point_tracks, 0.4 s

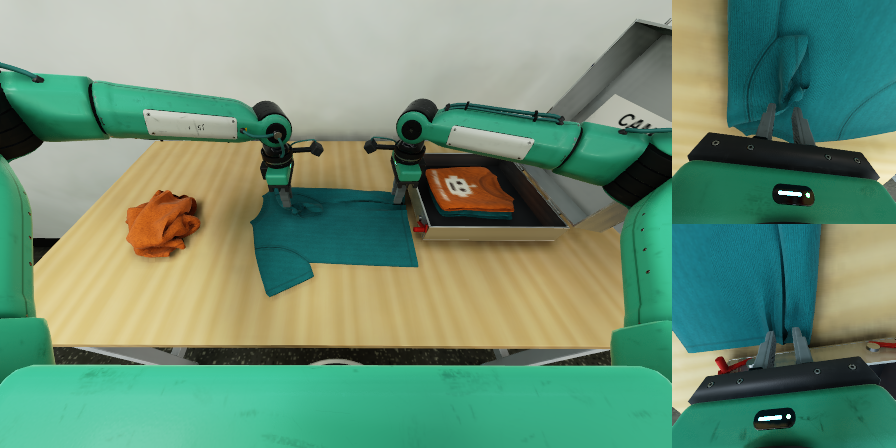R 171 -81 629, 1 64 77, 0 -77 64, 25. L -133 -70 617, 0 64 77, 1 77 -64, 25. Base. Head 0 50. Camera 483, 0 -64 -77
0: (406.1, 157.2, 0.536)
1: (397.3, 199.7, 0.614)
2: (394.5, 188.6, 0.643)
10: (278.2, 160.4, 0.525)
11: (285.5, 203.4, 0.603)
12: (287.6, 192.1, 0.631)
base: (0.000, 0.000, 0.000)
head: (0.002, 0.874)

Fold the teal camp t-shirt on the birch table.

0: (414.6, 156.5, 0.479)
1: (403.8, 204.3, 0.556)
2: (400.2, 190.6, 0.588)
10: (268.9, 162.2, 0.460)
11: (278.2, 210.9, 0.537)
12: (281.2, 196.5, 0.568)
